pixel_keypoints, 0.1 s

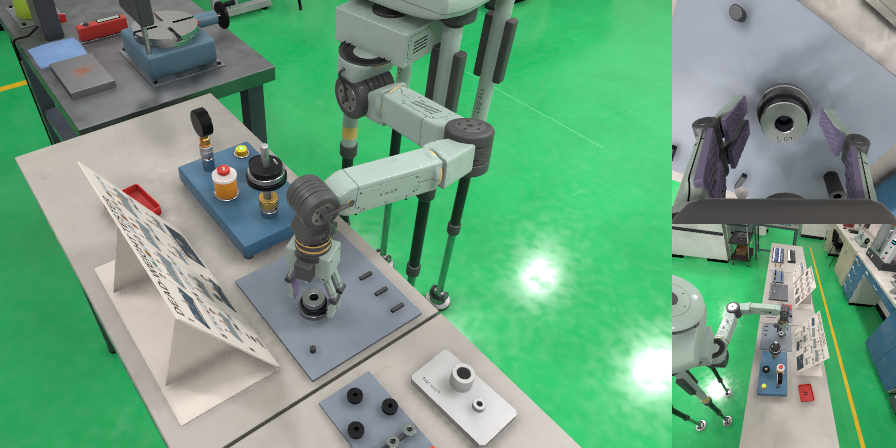R -43 140 1107, -2 72 70, -92 -29 27, 72. Base. Camera 908, 2 -72 -70

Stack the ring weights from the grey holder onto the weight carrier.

R477547504 B500500500
